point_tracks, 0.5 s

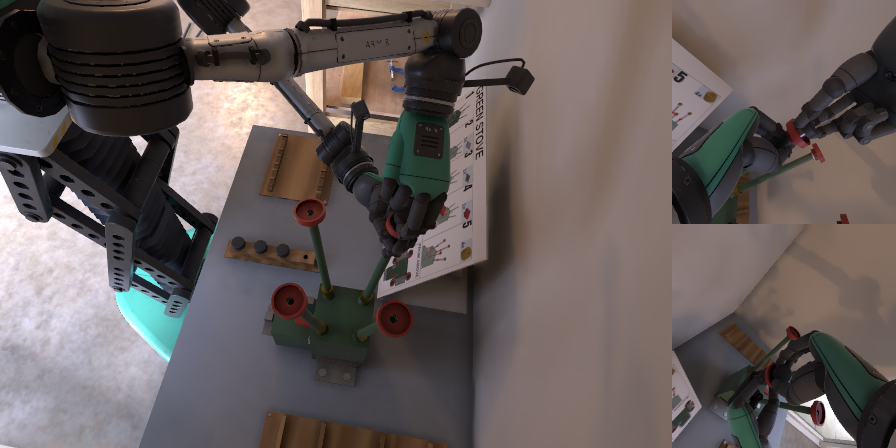R 96 -11 568, -18 59 79, -3 80 -60, 20, tips 16 30 124, 24 64 125, 6 67 125, -11 43 56, -22 42 51. L 79 34 601, -15 79 -60, -97 -23 -5, 0, tips 16 -46 121, 24 -52 126, 5 -42 121, -10 -43 56, -22 -42 51. Base. Camera 883, 2 -49 -87
0: (441.3, 149.2, 0.473)
1: (406.4, 202.9, 0.580)
2: (408.4, 226.7, 0.555)
3: (0.016, 0.030, 0.124)
4: (0.024, 0.064, 0.125)
5: (0.006, 0.067, 0.125)
6: (-0.011, 0.043, 0.056)
7: (-0.022, 0.042, 0.051)
10: (396.7, 185.0, 0.673)
11: (384.3, 245.9, 0.600)
12: (398.0, 249.1, 0.601)
13: (0.016, -0.046, 0.121)
14: (0.024, -0.052, 0.126)
15: (0.005, -0.042, 0.121)
16: (-0.010, -0.043, 0.056)
17: (-0.022, -0.042, 0.051)
base: (0.000, 0.000, 0.000)

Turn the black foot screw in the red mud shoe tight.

0: (440.5, 145.8, 0.472)
1: (394.8, 199.4, 0.576)
2: (417.9, 224.2, 0.558)
3: (0.016, 0.026, 0.124)
4: (0.024, 0.067, 0.125)
5: (0.006, 0.070, 0.125)
6: (-0.011, 0.044, 0.055)
10: (397.5, 180.0, 0.681)
11: (386.2, 239.8, 0.608)
12: (399.8, 242.8, 0.610)
13: (0.022, -0.079, 0.101)
14: (0.018, -0.030, 0.114)
15: (0.005, -0.032, 0.114)
16: (-0.011, -0.043, 0.055)
base: (0.000, 0.000, -0.001)
